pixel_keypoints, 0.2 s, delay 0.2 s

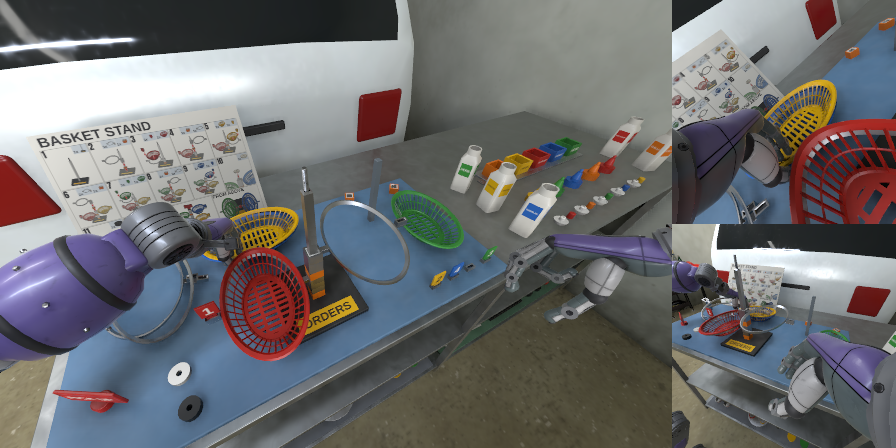R 282 105 362, -42 81 41, -52 -59 62, 40, tips 15 19 125, 24 74 126, 6 74 126, -10 40 66. L -226 72 558, 3 69 73, 12 72 -68, 16, tips 15 -31 125, 24 -63 125, 6 -62 125, -10 -40 66. Base. Head -11 44. Camera 1274, 0 -72 -69

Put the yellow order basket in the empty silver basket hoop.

R767508500719635496674583504t500500500i500501500r500500500 L376490499396554505398540494t500497499i500506501m501501500r500500500 B500500500
